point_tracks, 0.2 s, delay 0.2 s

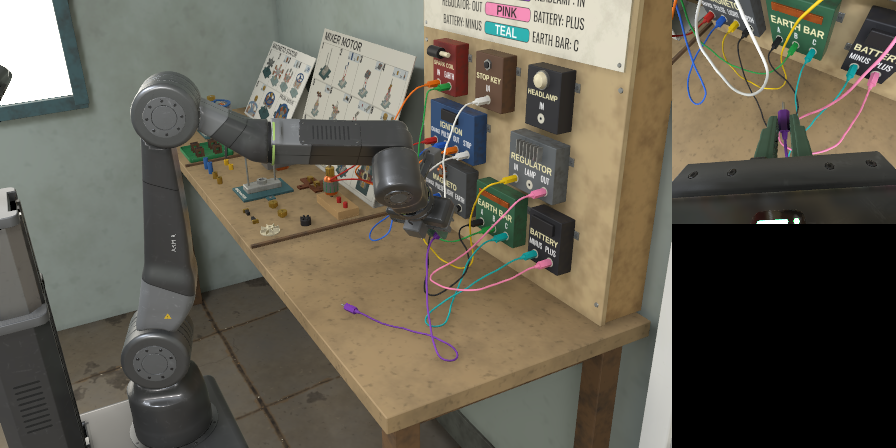R 189 13 1298, 41 38 83, 85 18 -50, 13. Base. Camera 1541, -6 -91 -42
0: (416.1, 204.0, 1.199)
1: (428.2, 228.1, 1.307)
2: (444.6, 231.4, 1.290)
base: (0.000, 0.000, 0.000)

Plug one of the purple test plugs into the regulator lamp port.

0: (452.0, 162.2, 1.221)
1: (481.6, 192.9, 1.305)
2: (489.5, 196.1, 1.289)
